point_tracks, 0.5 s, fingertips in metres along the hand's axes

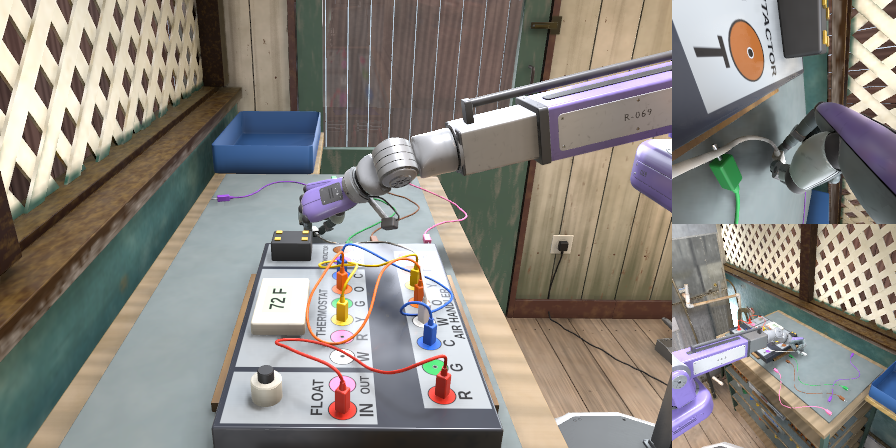R -38 12 1052, -15 45 88, -97 9 -22, 0, tips 14 37 122, 16 61 122, 6 33 78, -8 29 71, -17 30 62. Base. Camera 467, 0 -92 -40
0: (323.5, 198.8, 0.946)
1: (320.1, 228.8, 1.054)
2: (310.0, 229.8, 1.050)
3 thumb: (0.014, 0.037, 0.122)
4 index: (0.016, 0.061, 0.122)
5 middle: (0.006, 0.033, 0.078)
6 ring: (-0.008, 0.029, 0.071)
7 little: (-0.017, 0.030, 0.062)
base: (0.000, 0.000, 0.000)

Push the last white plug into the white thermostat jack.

0: (339.8, 174.5, 0.892)
1: (341.9, 219.9, 0.987)
2: (330.7, 220.2, 0.986)
3 thumb: (0.015, 0.042, 0.120)
4 index: (0.017, 0.056, 0.121)
5 middle: (0.006, 0.033, 0.076)
6 ring: (-0.008, 0.029, 0.068)
7 little: (-0.016, 0.031, 0.062)
